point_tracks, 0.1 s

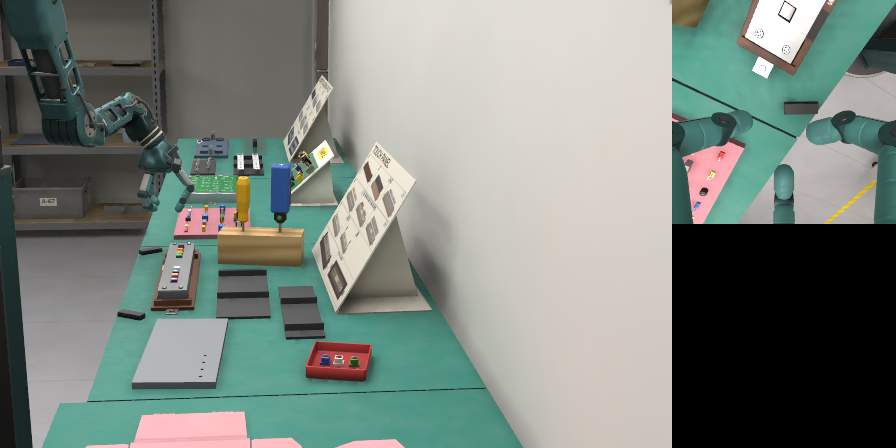R -407 -36 2153, -1 96 26, -100 1 -9, 49, tips 0 -39 146, 26 15 137, -26 15 137. Base. Camera 638, 1 -97 -26
0: (158.4, 157.2, 2.121)
1: (175.4, 207.6, 2.156)
2: (145.4, 207.9, 2.150)
3: (0.000, -0.039, 0.146)
4: (0.026, 0.015, 0.137)
5: (-0.026, 0.015, 0.137)
base: (0.000, 0.000, 0.000)

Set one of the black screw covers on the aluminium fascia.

0: (149.5, 174.3, 2.125)
1: (164.5, 224.4, 2.160)
2: (138.2, 224.6, 2.154)
3: (0.000, -0.028, 0.136)
4: (0.024, 0.014, 0.137)
5: (-0.024, 0.014, 0.137)
